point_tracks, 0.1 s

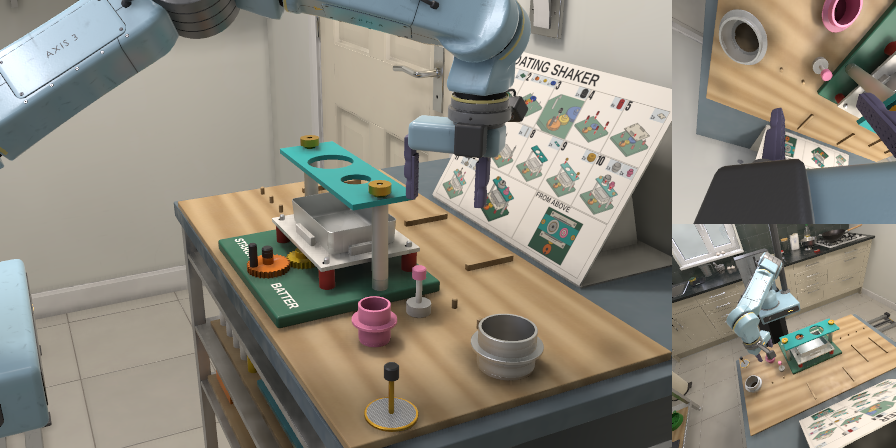R 163 -33 898, 2 93 37, -91 -14 40, 72. Camera 1367, -2 -93 -38
0: (479.2, 92.9, 0.854)
1: (513.9, 199.7, 0.880)
2: (436.6, 190.1, 0.917)

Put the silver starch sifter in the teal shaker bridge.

0: (498.9, 113.4, 0.853)
1: (532.8, 212.9, 0.898)
2: (454.2, 215.7, 0.897)
